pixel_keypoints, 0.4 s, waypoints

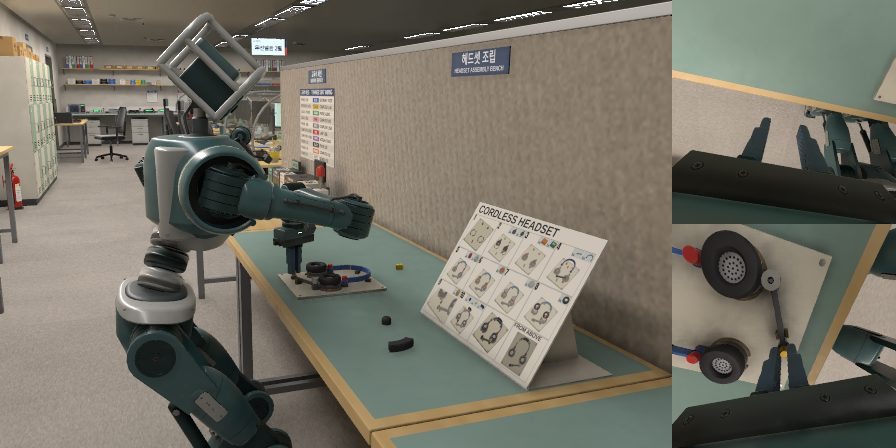R -115 124 1696, -1 98 20, -67 15 -72, 11. L -291 -70 1953, 0 98 21, 31 20 -93, 37. Base. Camera 517, 0 -98 -21

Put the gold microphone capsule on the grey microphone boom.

R457505501460567499454570502 L407409500 B500500500
